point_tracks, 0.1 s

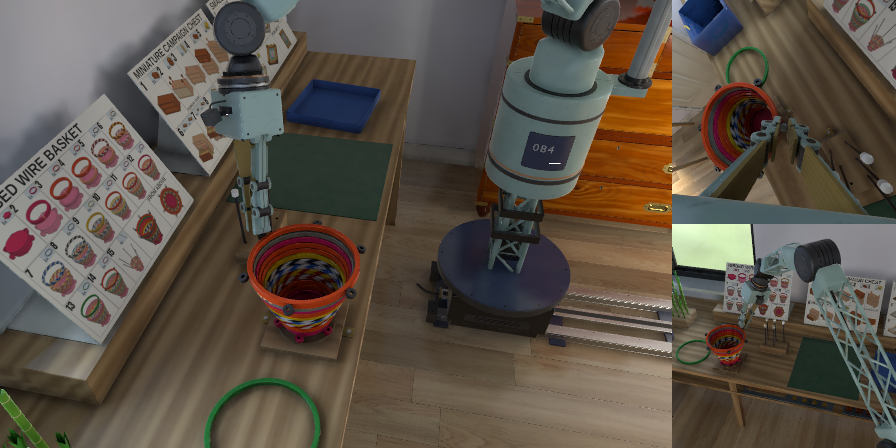R -149 -8 987, 5 95 32, -59 -23 77, 13. Base. Camera 859, 0 -75 -66
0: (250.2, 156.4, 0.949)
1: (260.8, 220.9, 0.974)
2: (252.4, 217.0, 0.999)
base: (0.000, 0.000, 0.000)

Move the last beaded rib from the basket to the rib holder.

0: (248.2, 150.4, 0.943)
1: (257.1, 214.6, 0.974)
2: (252.1, 212.3, 0.989)
